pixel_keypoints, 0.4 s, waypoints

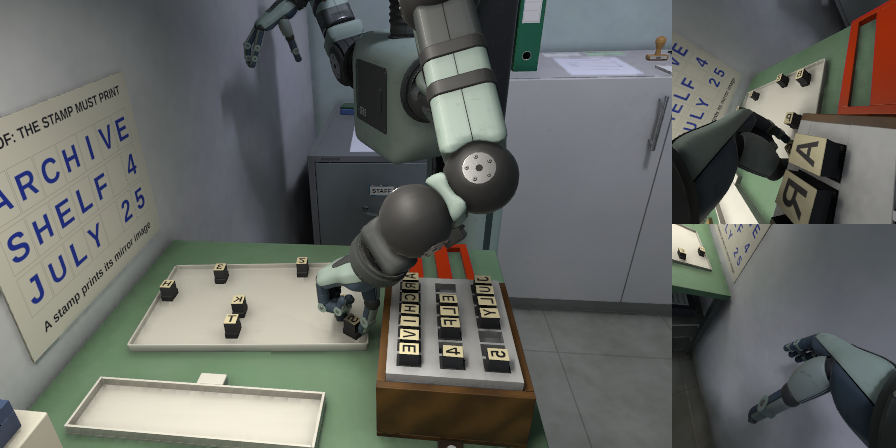R -127 -342 1029, 5 88 47, -93 21 -30, 81, tips 13 -10 103, 18 89 104, 3 90 105, -11 90 102. L 20 120 621, 4 88 47, 74 28 -60, 14, tips 13 -21 104, 13 -58 105, 5 -36 62, -9 -34 56. Base. Camera 425, -5 -88 -47

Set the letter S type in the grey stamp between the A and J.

R432160500461250500415258500 L512517501523647504507635496t500494500i500504500m500499499r501500499 B499500500
